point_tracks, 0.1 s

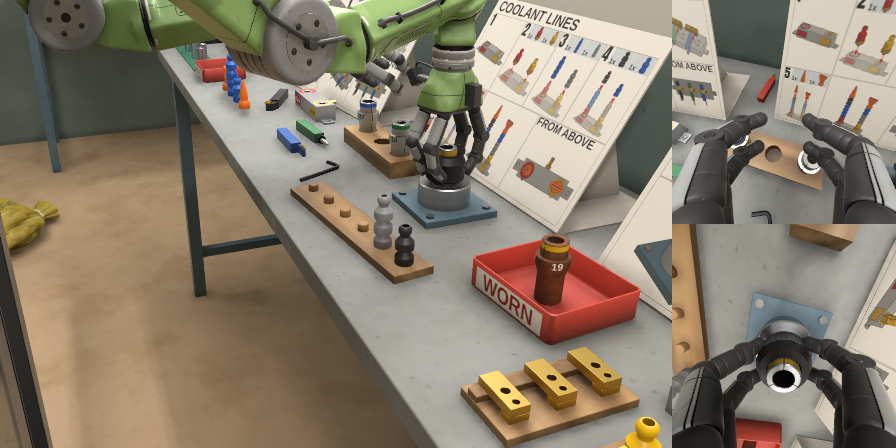R 165 -86 1071, 0 90 43, 81 -26 53, 39, tips 19 -28 145, 18 28 146, -18 27 145, -18 -27 146. L 89 -253 1219, 64 33 70, 60 35 -72, 37, tips 18 27 146, 18 -26 146, -18 -31 147, -18 31 146. Base. Camera 456, 0 -90 -43
0: (450.3, 86.8, 1.019)
1: (430.6, 169.8, 1.055)
2: (459.2, 161.4, 1.087)
3: (0.019, -0.028, 0.145)
4: (0.018, 0.028, 0.146)
5: (-0.018, 0.027, 0.145)
6: (-0.018, -0.027, 0.146)
10: (343.1, 39.1, 1.135)
11: (398.5, 78.3, 1.198)
12: (376.5, 71.6, 1.240)
13: (0.018, 0.027, 0.146)
14: (0.018, -0.026, 0.146)
15: (-0.018, -0.031, 0.147)
16: (-0.018, 0.031, 0.146)
base: (0.000, 0.000, 0.000)

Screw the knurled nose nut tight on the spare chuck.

0: (449.8, 86.0, 1.019)
1: (433.5, 167.9, 1.058)
2: (455.4, 161.7, 1.082)
3: (0.018, -0.004, 0.136)
4: (0.019, -0.007, 0.131)
5: (-0.017, -0.007, 0.130)
6: (-0.017, 0.007, 0.131)
10: (342.8, 39.0, 1.135)
11: (398.2, 78.1, 1.198)
12: (376.1, 71.4, 1.239)
14: (0.018, -0.027, 0.146)
16: (-0.018, 0.031, 0.147)
